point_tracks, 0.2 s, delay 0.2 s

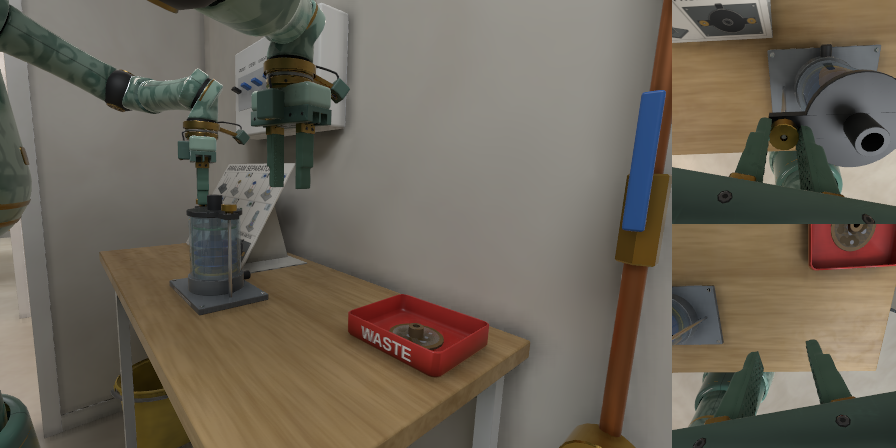R -65 -63 482, -3 99 15, 78 11 -61, 42. L -277 -54 714, -4 99 14, 40 14 -91, 25. Base. Camera 240, 3 -99 -14
0: (288.9, 89.1, 0.464)
1: (273.6, 177.8, 0.502)
2: (304.5, 179.3, 0.463)
10: (200.9, 138.1, 0.697)
11: (202.4, 198.0, 0.693)
12: (201.5, 196.4, 0.734)
base: (0.000, 0.000, 0.000)

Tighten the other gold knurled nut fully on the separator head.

0: (289.0, 89.2, 0.464)
1: (273.7, 177.8, 0.502)
2: (304.6, 179.4, 0.463)
10: (200.8, 137.8, 0.697)
11: (201.4, 198.0, 0.686)
12: (202.3, 195.9, 0.742)
